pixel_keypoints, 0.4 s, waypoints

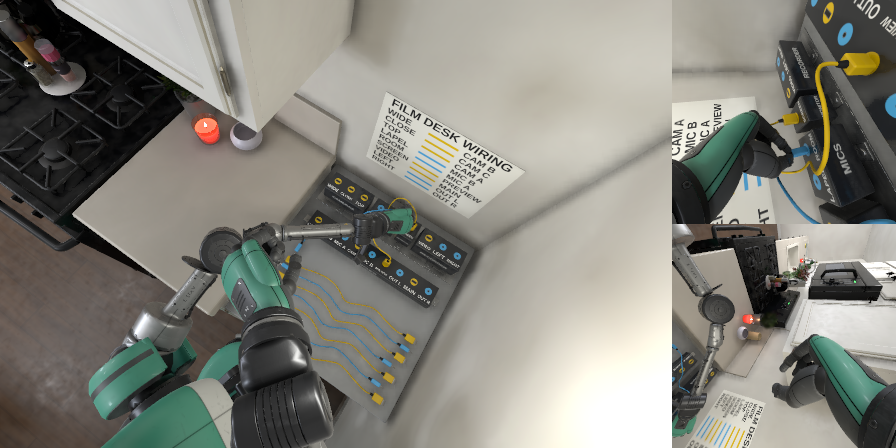R -72 41 456, 33 -34 88, -85 -52 11, 10, tips 15 29 125, 15 65 125, 6 44 74, -10 40 66, -21 39 60. L 185 -30 1021, 12 -43 90, -97 -25 1, 0, tips 14 -38 124, 17 -53 126, 6 -45 63, -10 -43 56, -22 -42 51. Base. Camera 1028, 8 -35 -93

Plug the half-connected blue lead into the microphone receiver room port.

R391618499453552500438538499t500500500i499500500m500500499r500500500l500500500 L562510501555482501564486501t500508500i498490499m500500508r500502508l500502505 B500500500
